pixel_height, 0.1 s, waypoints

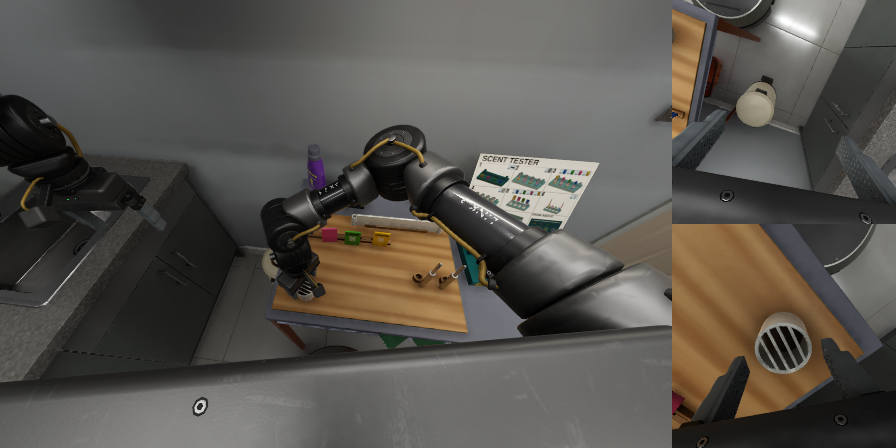R -94 633 232, 0 100 0, -59 0 -81, 73. L -421 375 261, 0 100 0, -100 0 -3, 110. Base. Camera 712, 0 82 57, 100 0 0

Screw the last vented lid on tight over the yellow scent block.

R304286052500500500500 L129224337 B500500500
